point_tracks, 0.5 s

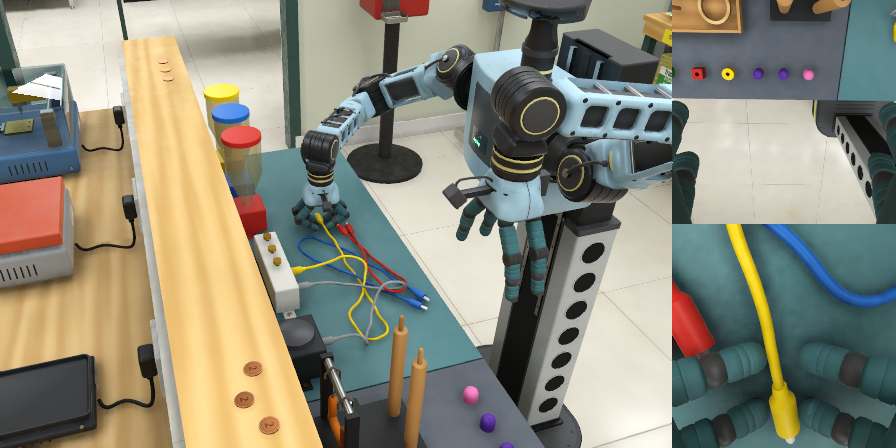R -37 11 1552, -1 82 57, -98 11 -18, 16, tips 19 -16 109, 19 16 109, -19 16 109, -19 -16 108. L 215 44 854, -1 82 57, -32 -55 78, 112, tips 19 66 131, 19 -66 131, -19 -66 131, -19 66 131. Base. Camera 1690, 1 -82 -57
0: (319.6, 184.8, 1.484)
1: (326.9, 226.8, 1.555)
2: (312.4, 228.4, 1.549)
3: (0.019, -0.016, 0.109)
4: (0.019, 0.016, 0.109)
5: (-0.019, 0.016, 0.109)
6: (-0.019, -0.016, 0.108)
10: (512.0, 178.7, 0.785)
11: (473.1, 228.9, 0.905)
12: (524.1, 287.5, 0.803)
13: (0.019, 0.066, 0.131)
14: (0.019, -0.066, 0.131)
15: (-0.019, -0.066, 0.131)
16: (-0.019, 0.066, 0.131)
base: (0.000, 0.000, 0.000)

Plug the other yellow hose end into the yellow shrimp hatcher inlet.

0: (319.5, 186.2, 1.487)
1: (323.7, 228.3, 1.557)
2: (315.6, 229.2, 1.553)
3: (0.019, -0.009, 0.109)
4: (0.019, 0.006, 0.109)
5: (-0.019, 0.015, 0.109)
6: (-0.019, -0.016, 0.109)
10: (511.5, 178.6, 0.785)
11: (472.7, 228.8, 0.905)
12: (523.6, 287.4, 0.803)
